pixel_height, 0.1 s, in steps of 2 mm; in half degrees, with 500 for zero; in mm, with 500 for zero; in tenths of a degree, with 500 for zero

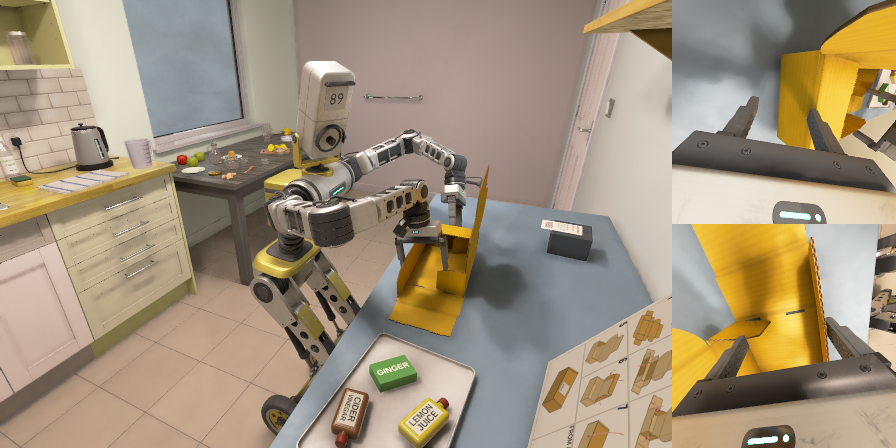R 230 513 844, 19 98 -12, -86 22 46, 106. L 383 497 1067, -6 83 -56, -51 -51 -69, 68. Base. Camera 1434, -1 42 91, 100 2 0

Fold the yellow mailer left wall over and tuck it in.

R422269452505499506499 L453228467508499496496
